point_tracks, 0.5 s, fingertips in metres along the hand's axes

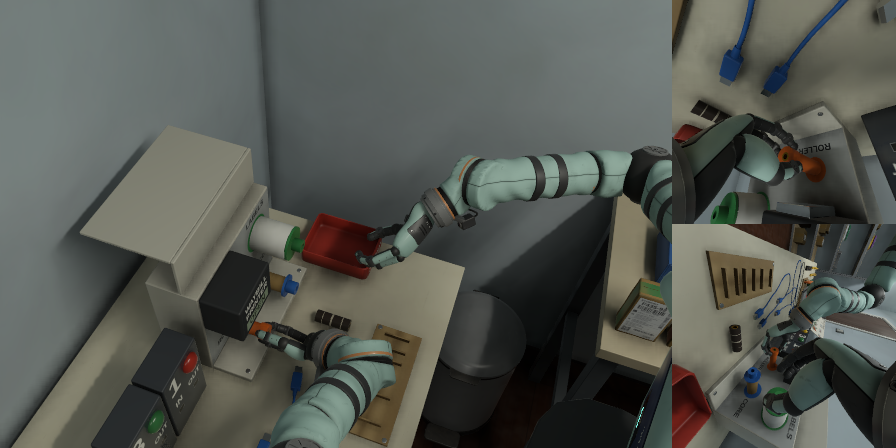R 53 38 1055, -79 14 60, -35 71 -62, 33, tips 13 16 104, 18 61 105, 4 62 105. L -111 173 1026, -94 -29 20, -16 -16 -97, 14, tips 16 -26 104, 25 -50 104, 2 -55 105. Base. Camera 968, 3 -65 -76
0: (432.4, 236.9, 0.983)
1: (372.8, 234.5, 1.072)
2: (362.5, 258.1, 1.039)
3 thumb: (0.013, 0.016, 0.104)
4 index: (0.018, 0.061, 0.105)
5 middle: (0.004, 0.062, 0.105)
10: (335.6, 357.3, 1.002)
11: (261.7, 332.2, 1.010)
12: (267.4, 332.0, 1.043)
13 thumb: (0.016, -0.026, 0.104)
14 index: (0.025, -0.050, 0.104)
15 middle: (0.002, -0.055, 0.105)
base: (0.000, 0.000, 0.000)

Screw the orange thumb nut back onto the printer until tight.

0: (432.1, 236.7, 0.984)
1: (372.5, 234.3, 1.073)
2: (362.3, 257.9, 1.040)
4 index: (0.018, 0.062, 0.105)
10: (336.2, 356.1, 1.005)
11: (265.6, 326.7, 1.022)
12: (265.3, 334.8, 1.035)
13 thumb: (0.014, -0.048, 0.095)
14 index: (0.017, -0.038, 0.100)
15 middle: (0.004, -0.044, 0.101)
